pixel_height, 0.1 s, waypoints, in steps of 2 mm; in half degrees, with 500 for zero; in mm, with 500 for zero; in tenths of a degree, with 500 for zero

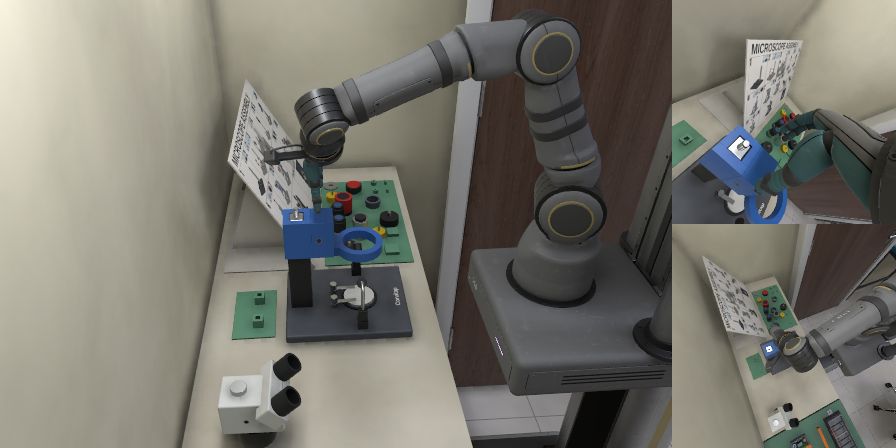R -43 525 855, 1 100 -1, -7 1 100, 69, tips 13 -2 105, 21 80 106, 6 79 106. Base. Camera 1597, -1 57 82, 100 2 0

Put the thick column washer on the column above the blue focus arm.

R318169537500500500498t500500500i500499500m500500500 B500501500
